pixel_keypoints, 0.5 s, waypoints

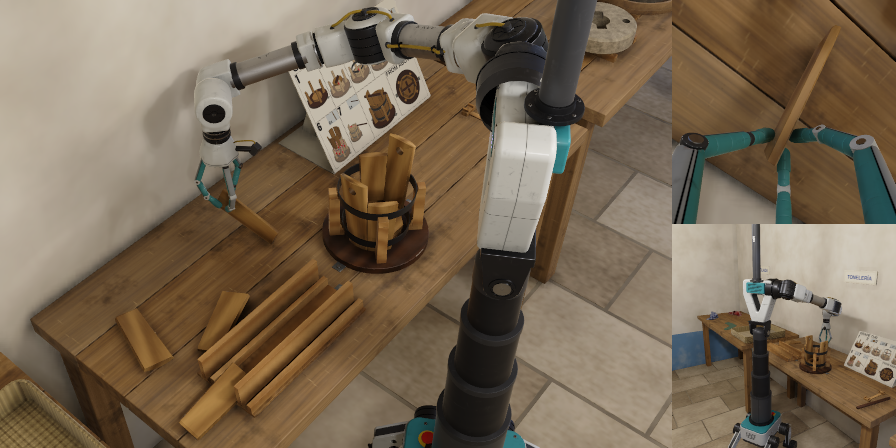R -257 -46 1993, -1 70 71, -53 60 -60, 16, tips 0 -18 199, 12 6 198, -11 6 198. Base. Camera 1459, 0 -70 -71

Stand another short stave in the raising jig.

R411395459419450460411462462t500503499i499499499m501500500 B500501500
